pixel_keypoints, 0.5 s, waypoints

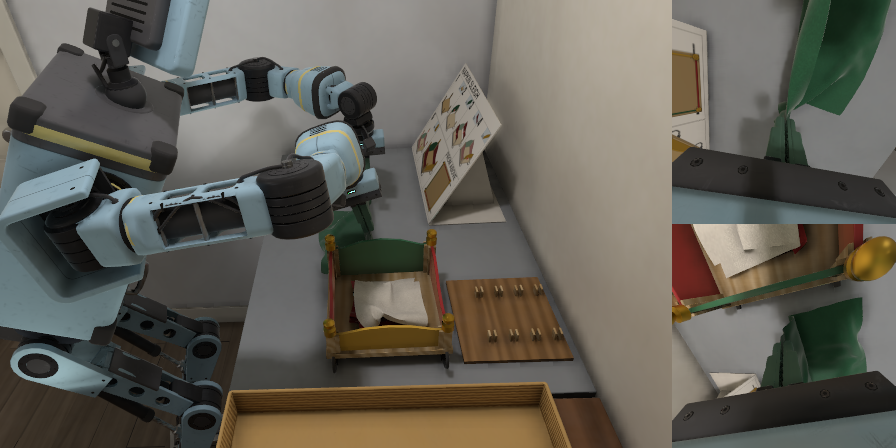R 69 3 1122, 35 77 54, -94 27 21, 2. L 74 -119 1318, 12 81 57, -99 8 9, 2. Base. Camera 1527, -7 -81 -58

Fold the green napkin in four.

R537436502554502504547504502 L538368503540431502545430502 B501500500
